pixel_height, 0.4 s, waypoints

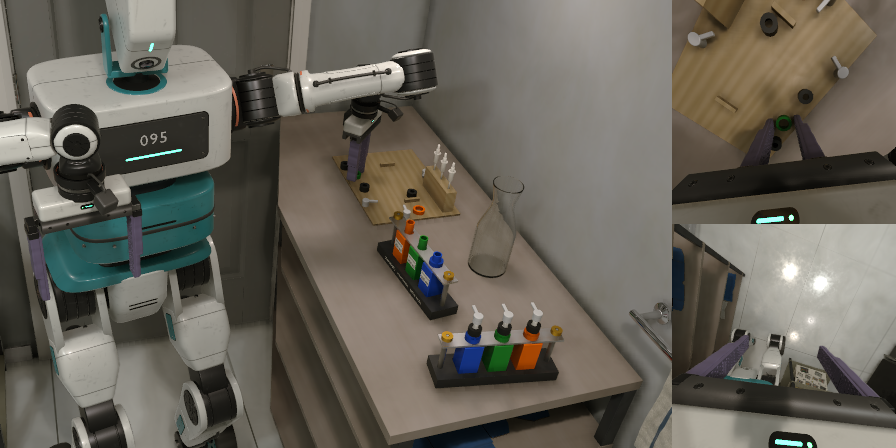R -297 831 955, 0 100 0, -87 0 -49, 128. L 156 1067 1707, 0 100 0, -43 0 -90, 37. Base. Camera 1088, 6 58 81, 100 -10 0

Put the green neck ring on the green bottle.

R090277257 L355170021500500500489 B500500500
